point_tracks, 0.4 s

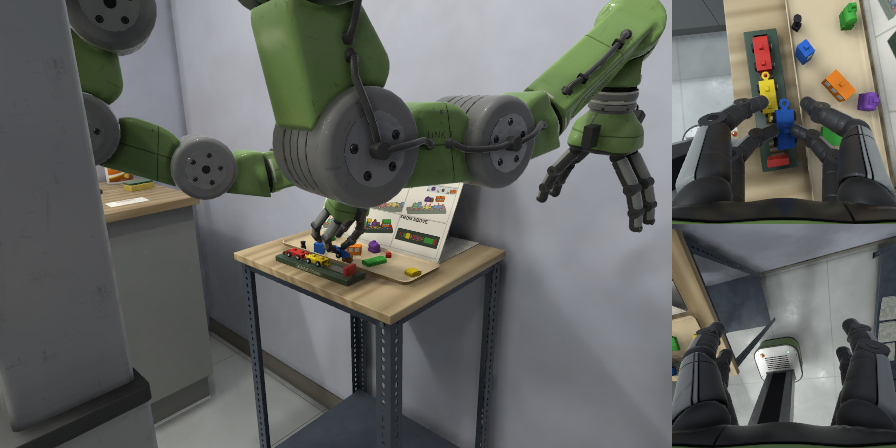R 405 -30 711, 7 90 43, 56 32 -76, 126, tips 18 -74 147, 18 74 147, -18 74 147, -18 -74 147. L -4 38 1001, -27 71 65, 81 -20 55, 34, tips 18 25 147, 18 -25 147, -18 -13 144, -18 16 145. Base. Camera 389, -4 -96 -28
0: (605.9, 128.6, 0.659)
1: (548.6, 191.4, 0.767)
2: (641.1, 218.4, 0.655)
3: (0.018, -0.074, 0.147)
4: (0.018, 0.074, 0.147)
5: (-0.018, 0.074, 0.147)
6: (-0.018, -0.074, 0.147)
10: (348.7, 199.8, 0.922)
11: (343.0, 237.2, 1.016)
12: (323.2, 242.7, 0.985)
13: (0.018, 0.025, 0.147)
14: (0.018, -0.025, 0.147)
15: (-0.018, -0.013, 0.144)
16: (-0.018, 0.016, 0.145)
base: (0.000, 0.000, 0.000)

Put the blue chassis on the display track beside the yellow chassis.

0: (605.8, 128.5, 0.659)
1: (548.5, 191.2, 0.766)
2: (641.0, 218.3, 0.655)
10: (352.6, 205.6, 0.909)
11: (341.6, 243.7, 0.999)
12: (324.0, 250.4, 0.962)
15: (-0.018, -0.002, 0.139)
16: (-0.018, 0.002, 0.139)
